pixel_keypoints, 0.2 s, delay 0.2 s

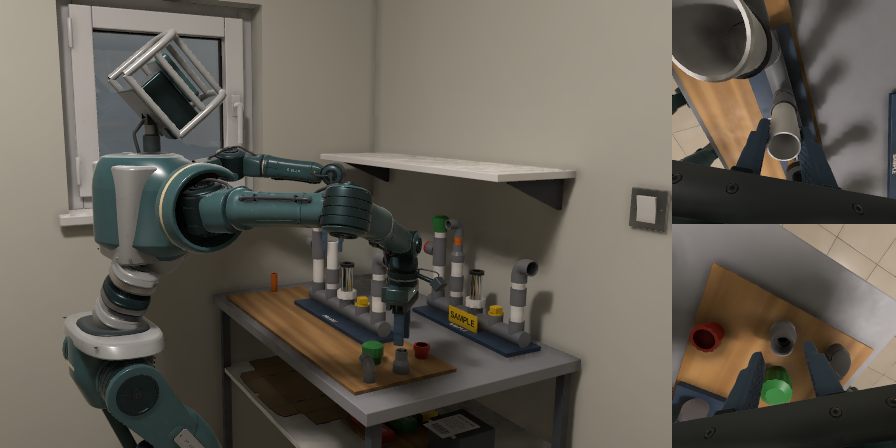R 146 248 1394, -1 99 17, -34 16 -93, 43. L -9 66 1797, -1 99 17, 100 1 -1, 31. Base. Camera 568, 1 -99 -17

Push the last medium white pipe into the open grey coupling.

R566587500 L496482502500543502492544502
